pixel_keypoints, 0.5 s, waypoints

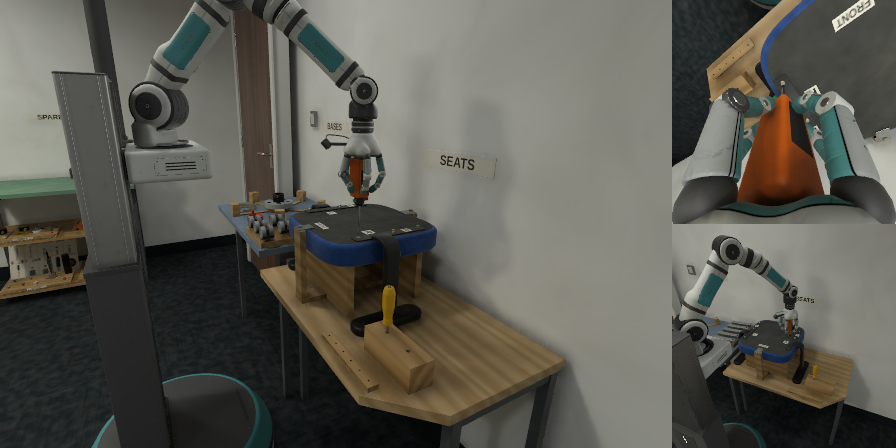R 68 -101 1021, -1 95 30, 86 -14 49, 39, tips 0 -29 146, 26 -8 146, 13 21 145, -19 22 145, -26 -8 146. Base. Camera 608, 1 -96 -30

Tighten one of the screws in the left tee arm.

R525373501516439507529437496t501531482i462513471m477467470r526468472l539511471 B500500500
